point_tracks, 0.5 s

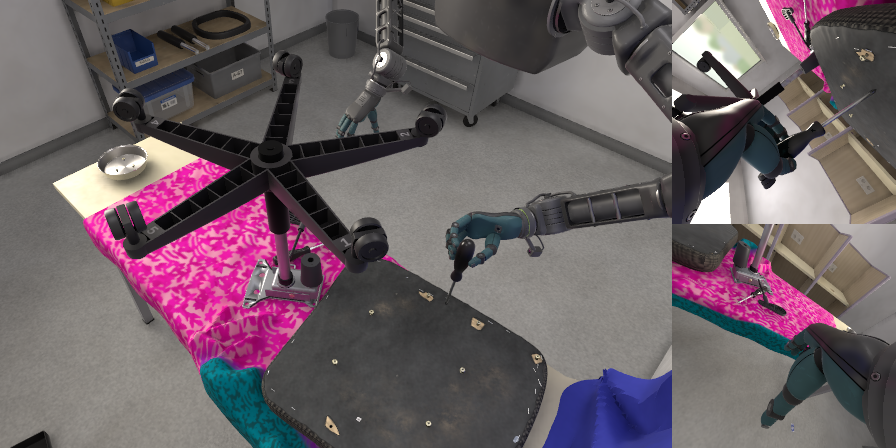R 73 -255 1490, 0 70 71, -81 42 -41, 96, tips 15 -12 123, 21 106 124, 4 106 125, -13 107 122. L 249 63 988, -59 58 -56, 81 41 -43, 25, tips 16 -26 124, 21 -65 125, 4 -65 125, -12 -64 122. Base. Camera 1023, 0 -70 -71
0: (361.3, 101.5, 1.404)
1: (375.0, 130.1, 1.514)
2: (344.0, 143.8, 1.466)
3: (0.015, -0.012, 0.123)
4: (0.021, 0.106, 0.124)
5: (0.004, 0.106, 0.125)
6: (-0.013, 0.107, 0.122)
10: (487.7, 220.1, 1.056)
11: (472.6, 260.3, 0.979)
12: (451.8, 250.5, 0.998)
13: (0.016, -0.026, 0.124)
14: (0.021, -0.065, 0.125)
15: (0.004, -0.065, 0.125)
16: (-0.012, -0.064, 0.122)
base: (0.000, 0.000, 0.000)

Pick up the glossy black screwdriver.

0: (361.3, 101.5, 1.404)
1: (374.9, 130.2, 1.513)
2: (343.9, 143.8, 1.466)
10: (495.6, 224.1, 1.048)
11: (457.0, 252.0, 0.995)
12: (446.9, 242.9, 1.013)
13: (0.015, -0.055, 0.114)
14: (0.021, -0.049, 0.120)
15: (0.005, -0.057, 0.122)
16: (-0.013, -0.060, 0.120)
